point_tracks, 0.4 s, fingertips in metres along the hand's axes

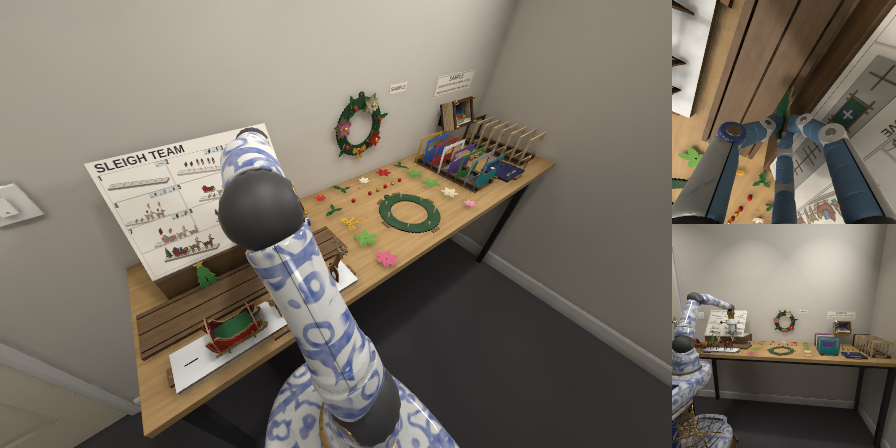R -186 10 722, 1 75 66, -58 -53 62, 1, tips 0 -9 147, 6 5 146, -6 5 146. Base. Head -38 42. Camera 613, 0 -74 -67
0: (263.5, 192.2, 0.643)
1: (273.1, 228.3, 0.715)
2: (270.2, 224.5, 0.728)
3 thumb: (0.000, -0.009, 0.147)
4 index: (0.006, 0.005, 0.146)
5 middle: (-0.006, 0.005, 0.146)
base: (0.000, 0.000, 0.000)
head: (-0.661, 0.734)

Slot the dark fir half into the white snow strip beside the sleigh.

0: (226.0, 205.0, 0.589)
1: (242.7, 245.9, 0.648)
2: (240.4, 242.4, 0.663)
3 thumb: (0.000, 0.001, 0.141)
4 index: (-0.003, -0.003, 0.140)
5 middle: (0.002, -0.002, 0.140)
